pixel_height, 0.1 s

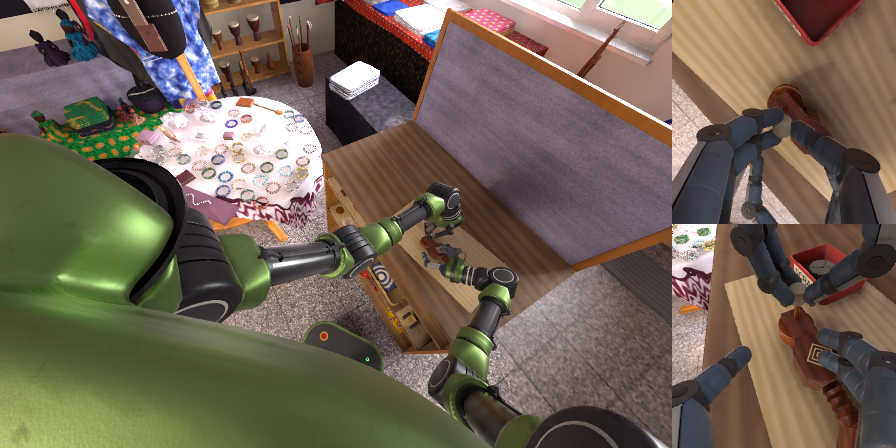R 366 819 339, -25 57 79, 95 -2 32, 62, tips 0 -40 145, 12 39 147, -12 39 146. L 367 794 400, -8 100 -1, 99 8 -12, 4, tips 0 13 144, 12 -9 146, -12 -9 145. Base. Camera 890, 0 87 49, 100 0 0

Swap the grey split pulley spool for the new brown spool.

R432252066498500502499i500500500m500499501 L431235081500500500496t500475488i500525485m500523488 B500500500
